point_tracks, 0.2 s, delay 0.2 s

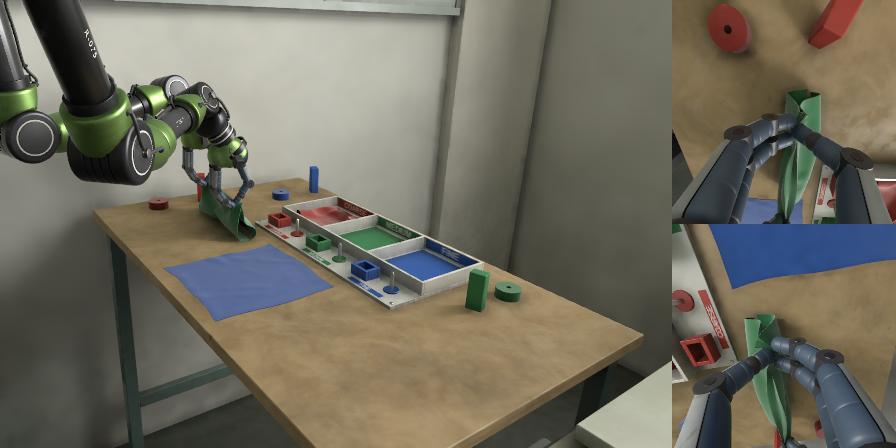R -246 -49 1291, -6 94 34, -85 13 -51, 0, tips 0 -18 142, 12 -4 143, -12 -5 143. L -345 -109 1439, -6 94 34, 85 -13 51, 0, tips 0 16 142, 12 4 143, -12 5 143. Base. Camera 513, 4 -93 -35
0: (227.1, 150.0, 1.251)
1: (231.4, 201.2, 1.297)
2: (223.1, 202.1, 1.286)
3: (0.000, -0.018, 0.142)
4: (0.012, -0.004, 0.143)
5: (-0.012, -0.005, 0.143)
10: (198.4, 133.5, 1.397)
11: (203.1, 179.9, 1.444)
12: (195.5, 180.6, 1.434)
13: (0.000, 0.016, 0.142)
14: (0.012, 0.004, 0.143)
15: (-0.012, 0.005, 0.143)
base: (0.000, 0.000, 0.000)

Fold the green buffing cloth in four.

0: (199.3, 176.2, 1.234)
1: (204.7, 227.1, 1.280)
2: (196.1, 228.3, 1.270)
3: (0.000, 0.001, 0.134)
4: (0.012, -0.017, 0.136)
5: (-0.012, -0.020, 0.135)
10: (173.1, 156.2, 1.382)
11: (178.6, 202.4, 1.429)
12: (170.7, 203.3, 1.418)
13: (0.000, -0.003, 0.134)
14: (0.012, 0.018, 0.135)
15: (-0.012, 0.020, 0.135)
